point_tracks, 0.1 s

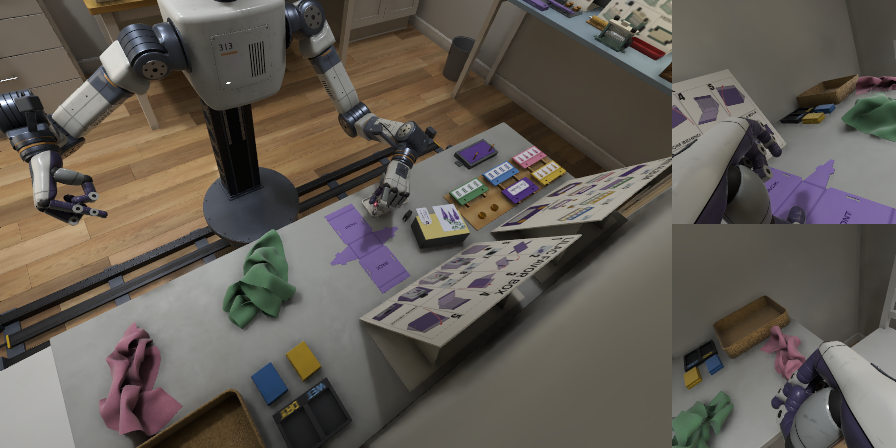R -457 -22 648, 70 49 52, -25 85 -47, 0, tips 21 44 80, 18 48 125, 6 44 75, -10 40 66, -22 39 60. L 99 -43 893, -50 78 38, -1 -44 90, 38, tips 15 -10 115, 15 -84 116, 6 -44 74, -10 -40 66, -21 -39 60. Base. Camera 802, 11 -55 -83
0: (26.5, 176.9, 0.586)
1: (102.3, 207.6, 0.653)
2: (96.3, 216.2, 0.644)
3: (0.021, 0.044, 0.080)
4: (0.018, 0.048, 0.125)
5: (0.006, 0.044, 0.075)
6: (-0.010, 0.040, 0.066)
7: (-0.022, 0.039, 0.060)
10: (397.7, 169.2, 0.847)
11: (370.8, 202.6, 0.919)
12: (373.1, 211.3, 0.866)
13: (0.015, -0.010, 0.115)
14: (0.015, -0.084, 0.116)
15: (0.006, -0.044, 0.074)
16: (-0.010, -0.040, 0.066)
17: (-0.021, -0.039, 0.060)
base: (0.000, 0.000, 0.000)

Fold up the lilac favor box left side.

0: (38.0, 180.8, 0.591)
1: (112.9, 208.9, 0.662)
2: (108.1, 217.1, 0.651)
4: (0.017, 0.048, 0.124)
5: (0.006, 0.043, 0.075)
6: (-0.010, 0.040, 0.067)
7: (-0.022, 0.038, 0.060)
10: (398.6, 172.1, 0.841)
11: (374.8, 206.5, 0.917)
12: (375.8, 215.4, 0.864)
13: (0.015, -0.009, 0.115)
16: (-0.010, -0.041, 0.066)
17: (-0.021, -0.040, 0.059)
